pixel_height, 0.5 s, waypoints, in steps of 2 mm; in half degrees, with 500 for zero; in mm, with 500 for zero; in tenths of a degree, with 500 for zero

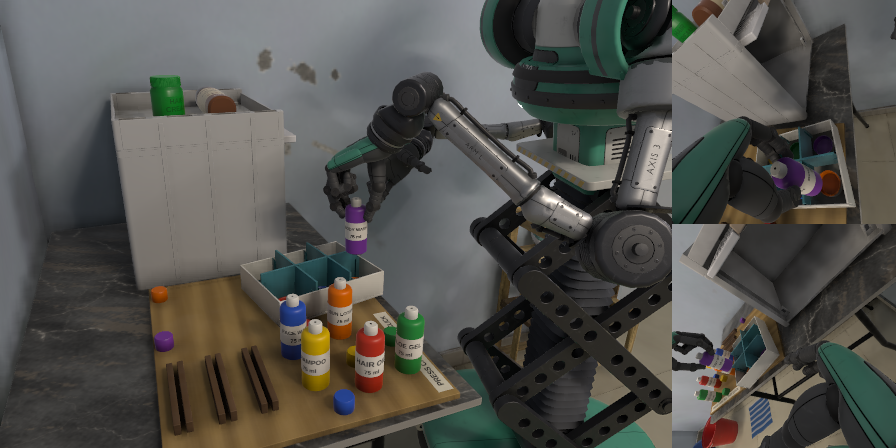R 140 312 1055, 12 20 -97, -93 37 -4, 96, tips 15 -12 123, 21 106 124, 4 106 125, -13 107 122, -28 104 102. L 36 285 780, 0 100 -1, 81 -1 -58, 28, tips 15 -26 124, 23 -69 125, 6 -69 125, -10 -43 56, -22 -42 51. Base. Camera 1146, 0 37 93, 100 -1 0

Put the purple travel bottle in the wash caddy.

R399179417t500500500 L331200426500500501485t502482495i499511497m499510496r500499500l501501501 B500500500
